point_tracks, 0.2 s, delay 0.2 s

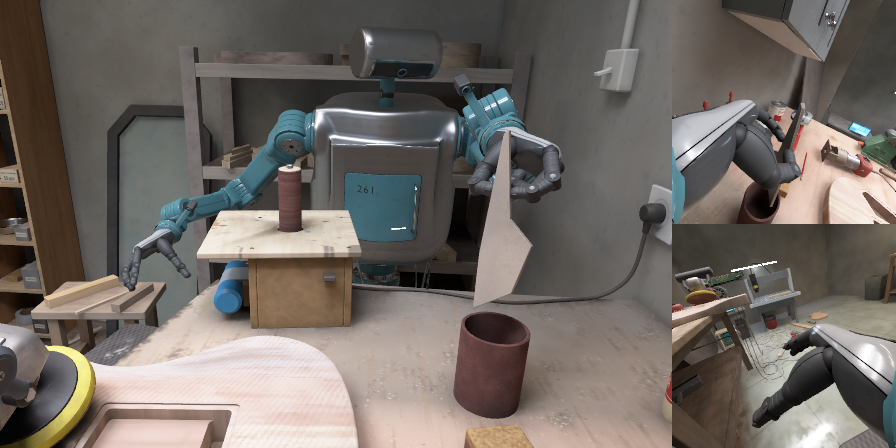R -392 120 1049, 46 75 -47, -79 11 -60, 96, tips 15 -12 123, 21 106 124, 4 106 125. L 187 -28 533, -59 65 -47, -71 -14 69, 9, tips 18 -30 107, 18 -62 108, 7 -45 62. Camera 1247, 2 -95 -32
0: (144.5, 235.7, 1.106)
1: (184.6, 272.5, 1.084)
2: (131.7, 281.6, 1.014)
3: (0.015, -0.012, 0.123)
4: (0.021, 0.106, 0.124)
5: (0.004, 0.106, 0.125)
10: (540.7, 138.0, 0.590)
11: (487.8, 196.7, 0.543)
12: (512.1, 199.5, 0.523)
13: (0.018, -0.030, 0.107)
14: (0.018, -0.062, 0.108)
15: (0.007, -0.045, 0.062)

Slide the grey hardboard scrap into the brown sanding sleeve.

0: (144.5, 235.8, 1.106)
1: (184.6, 272.6, 1.084)
2: (131.7, 281.7, 1.014)
10: (535.4, 171.9, 0.608)
11: (488.6, 232.8, 0.557)
12: (504.8, 235.1, 0.544)
13: (0.018, -0.035, 0.103)
14: (0.020, -0.053, 0.103)
